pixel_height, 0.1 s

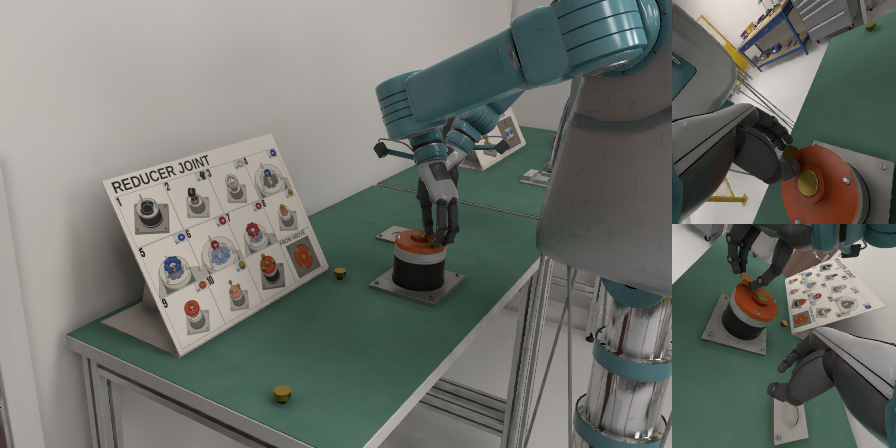R 228 485 1375, 0 100 0, -88 0 -47, 10, tips 16 29 124, 15 65 126, 7 43 74. L 197 468 1180, 0 100 0, -39 0 92, 27, tips 14 -26 124, 23 -68 125, 7 -68 125. Base. Camera 589, 1 36 93, 100 -3 0

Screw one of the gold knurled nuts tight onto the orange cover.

R435208104500500500501t500499500i500501499m500500500 L434235121500457500502t501501500i500500500m500500500
